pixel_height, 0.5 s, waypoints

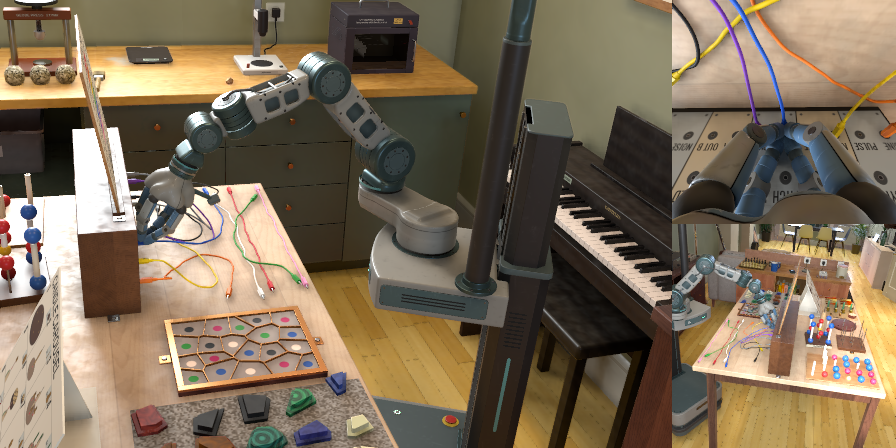R -359 840 1548, -47 88 -13, -40 -34 -85, 0, tips 0 -10 161, 12 0 161, 0 9 160, -9 0 161. Base. Camera 925, 3 45 89, 100 -7 0

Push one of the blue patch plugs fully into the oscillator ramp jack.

R143232085499500502500t500529482i462500473m500464474r538500472 B500500500
